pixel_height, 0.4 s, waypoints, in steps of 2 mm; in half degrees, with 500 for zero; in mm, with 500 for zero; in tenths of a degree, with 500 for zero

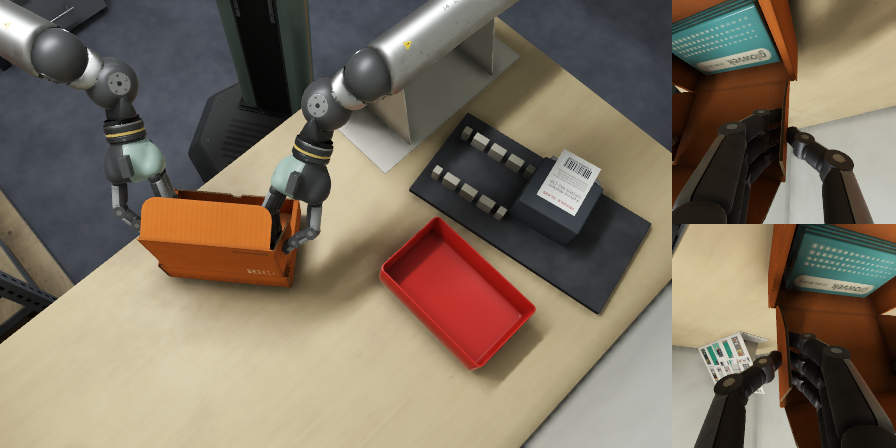R -306 851 314, 14 65 -75, 98 0 19, 0, tips 0 -10 145, 23 8 148, 0 6 146, -23 3 145. L -91 848 289, -32 65 -69, 90 0 -43, 0, tips 0 9 145, 23 -7 147, 0 -6 146, -23 -4 146. Base. Camera 1838, 0 94 35, 100 1 0

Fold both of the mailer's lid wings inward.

R159228494500500500500t500520489i500484492m500490495r500497498 L273240495499501500500t500480489i500514493m500508496r500506497 B500500500
